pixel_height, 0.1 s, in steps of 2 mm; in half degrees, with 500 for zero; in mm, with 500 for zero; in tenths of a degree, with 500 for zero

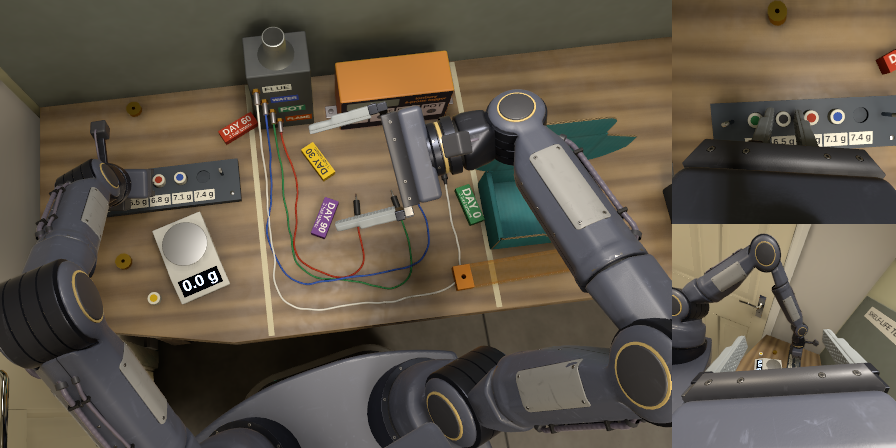R -3 734 269, -96 17 -21, -26 -42 87, 110. L -359 1096 394, 0 92 39, 100 0 0, 29. Base. Camera 1965, 0 96 27, 100 0 0

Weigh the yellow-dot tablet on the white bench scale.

R331175615500500500500 L132177442500500500508 B500500500
